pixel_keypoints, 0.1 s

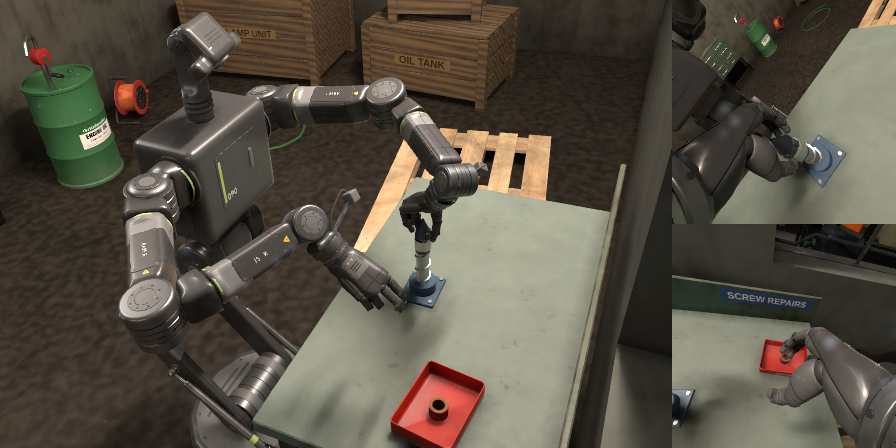R 96 138 1200, 37 54 75, 68 39 -62, 60, tips 15 9 125, 23 84 125, 7 84 125, -10 40 66, -21 40 59. L 205 16 1434, 8 80 60, 63 42 -65, 43, tips 14 -17 124, 25 -75 125, 6 -76 125, -10 -42 57, -22 -41 52. Base. Camera 1072, -8 -80 -59

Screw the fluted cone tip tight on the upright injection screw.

R527558500t500500500i500500500m500500500r500500500l499500499 L586446500600515503572503497t500501500i499497500m501498500r500501506l501502505 B500500500
